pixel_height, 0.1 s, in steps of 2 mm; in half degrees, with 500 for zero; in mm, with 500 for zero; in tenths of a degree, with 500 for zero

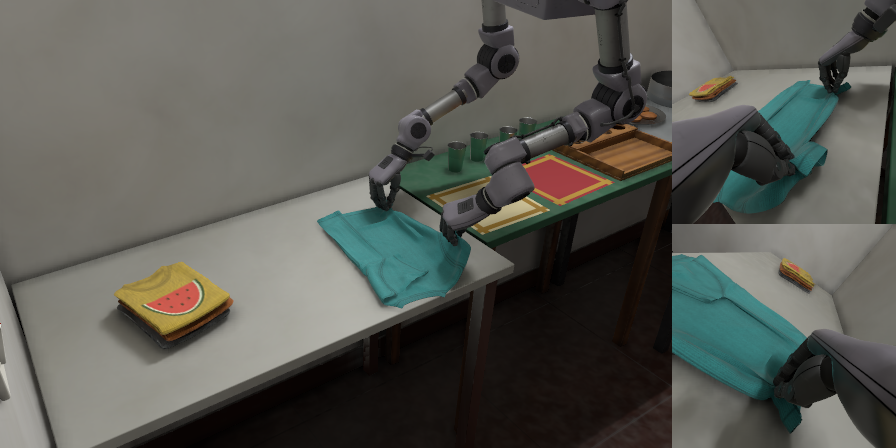R 126 867 1516, 3 100 -8, -88 -1 -47, 0, tips 13 40 125, 21 51 126, 5 53 126, -11 47 122, -28 49 110. L 277 826 1305, 2 95 32, 99 2 -10, 0, tips 14 -38 125, 21 -50 125, 5 -50 126, -11 -47 121, -28 -48 109. Base. Camera 1703, -1 52 85, 100 2 0

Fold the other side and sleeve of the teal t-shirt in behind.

R385204419499500499500t508540477i498478489m500486492r500500500l500500500 L450228445500500500500t508457475i498525487m500512493r500500500l500500500 B500500500
